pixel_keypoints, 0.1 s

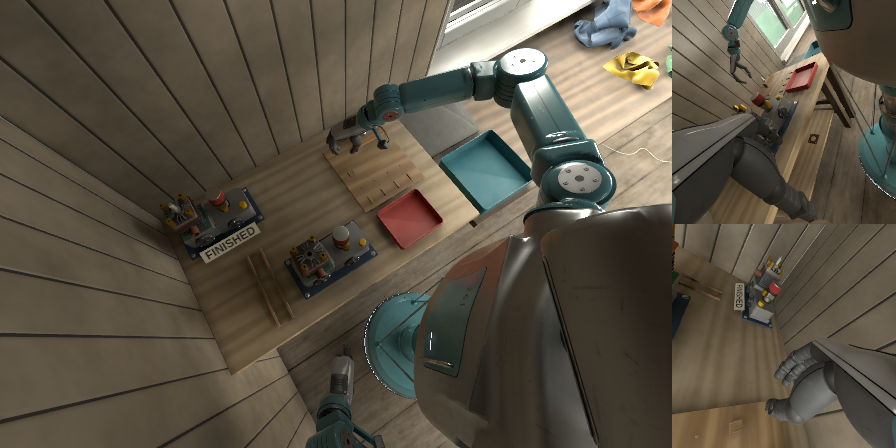R 26 -222 946, 3 34 94, -99 -11 7, 29, tips 15 25 124, 24 69 126, 7 68 125. L 19 349 744, 3 35 94, -5 94 -35, 64, tips 15 7 124, 15 -100 125, 7 -44 75. Base. Camera 993, -3 -35 -94

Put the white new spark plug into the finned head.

R517328540524370535508366536t500500500i500500500m500500500 L507726500506751498508688502t500500500i500499500m500500500 B500500500
